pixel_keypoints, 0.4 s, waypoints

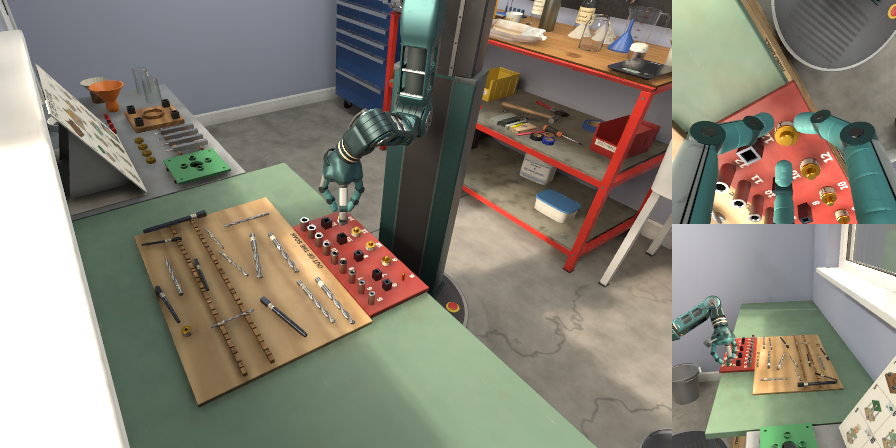R 14 -38 1077, -2 79 61, 88 30 -37, 40, tips 0 -20 153, 17 10 152, -40 23 152. Base. Camera 657, 1 -80 -60

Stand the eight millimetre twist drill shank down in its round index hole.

R496359426474424425502438431t500500500i500500500m500500500 B500500500
